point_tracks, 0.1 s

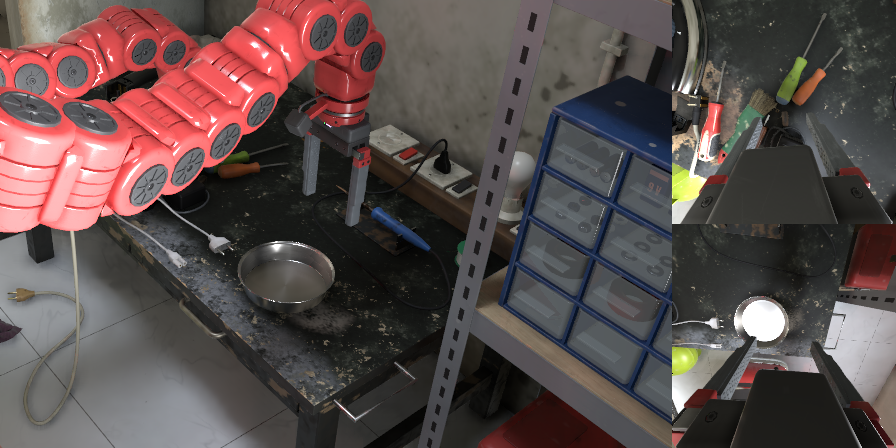R -8 -33 1177, -10 81 58, 67 49 -57, 80. L -242 -132 1499, 2 56 83, 95 26 -20, 66. Camera 858, 10 -81 -58
0: (338.0, 124.9, 1.108)
1: (306.4, 183.5, 1.206)
2: (353.7, 216.9, 1.149)
10: (188.7, 103.7, 1.400)
11: (221.8, 155.1, 1.490)
12: (178.0, 143.7, 1.507)

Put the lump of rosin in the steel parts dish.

0: (349.9, 129.3, 1.081)
1: (316.7, 188.8, 1.179)
2: (365.5, 223.4, 1.123)
10: (189.1, 110.7, 1.408)
11: (212.4, 158.9, 1.502)
12: (187.6, 152.4, 1.512)
